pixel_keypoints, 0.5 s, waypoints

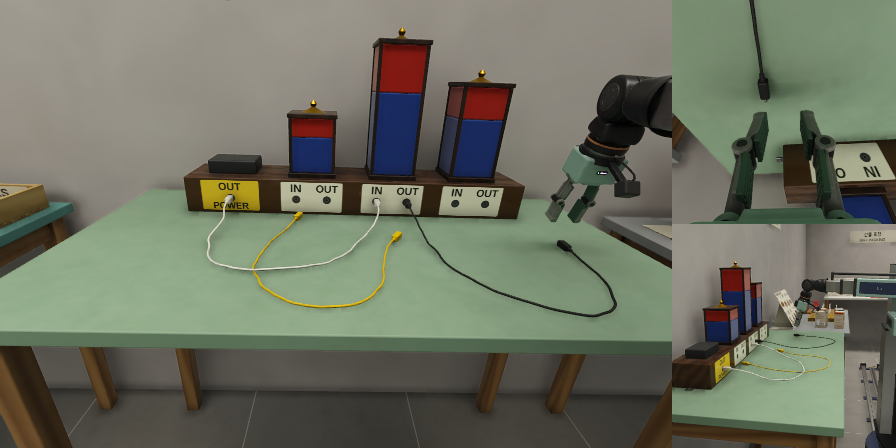R 461 -21 674, -4 77 64, -100 -4 -1, 34. Camera 310, 3 -92 -39

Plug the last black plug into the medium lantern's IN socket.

R776415485755493486729493487
